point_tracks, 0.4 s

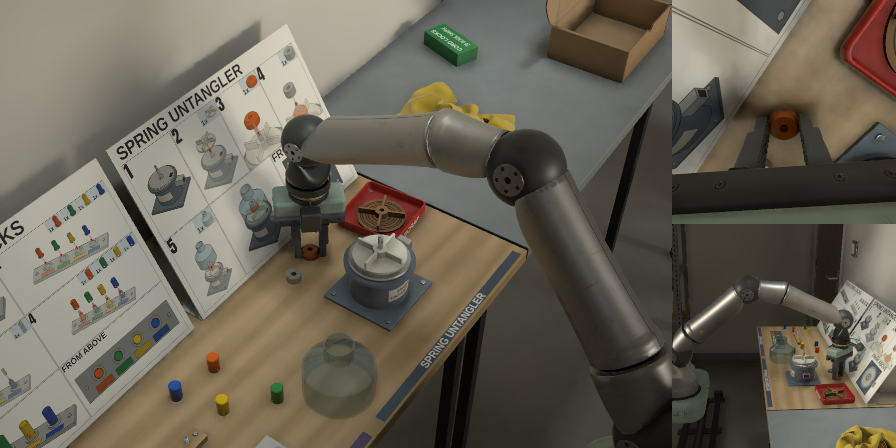R -42 40 1598, 0 73 68, 99 -7 7, 30. Camera 1125, 0 -74 -68
0: (307.5, 192.1, 1.517)
1: (294.0, 248.6, 1.596)
2: (324.2, 246.4, 1.600)

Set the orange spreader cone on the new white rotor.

0: (306.7, 159.4, 1.472)
1: (302.1, 218.7, 1.553)
2: (314.7, 217.8, 1.555)
